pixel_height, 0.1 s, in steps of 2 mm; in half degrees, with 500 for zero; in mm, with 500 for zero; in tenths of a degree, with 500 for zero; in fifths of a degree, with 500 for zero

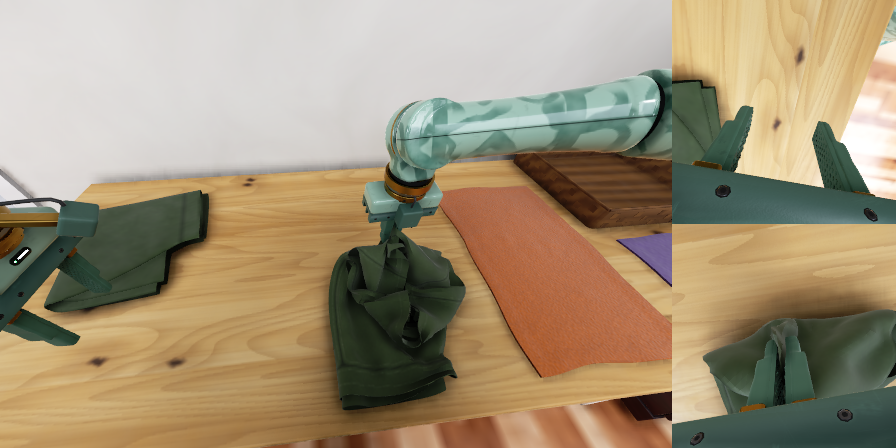R 100 344 306, -3 99 10, 98 2 18, 5. L -311 284 130, -1 100 0, 7 0 -100, 55. Base. Head -6 46. Camera 1236, 0 72 70, 100 0 0

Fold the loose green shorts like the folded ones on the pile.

R392245445499500500498 L080308476500500500500 B500500500
